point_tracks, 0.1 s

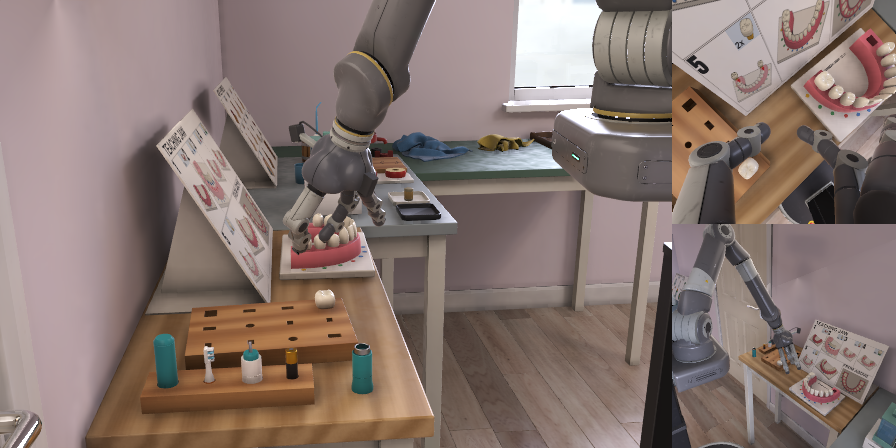R -33 17 1093, -29 78 55, 65 -27 72, 35, tips 0 -31 176, 30 125 157, 0 28 178, -30 125 157. Base. Camera 435, -2 -96 -28
0: (336.6, 171.7, 1.027)
1: (302.2, 239.0, 1.074)
2: (325.7, 229.3, 1.113)
3: (0.000, -0.031, 0.176)
4: (0.030, 0.125, 0.157)
5: (0.000, 0.028, 0.178)
6: (-0.030, 0.125, 0.157)
base: (0.000, 0.000, 0.000)

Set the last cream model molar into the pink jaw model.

0: (334.8, 175.5, 1.007)
1: (301.9, 242.4, 1.061)
2: (328.7, 233.4, 1.096)
3: (0.000, -0.030, 0.176)
5: (0.000, 0.027, 0.178)
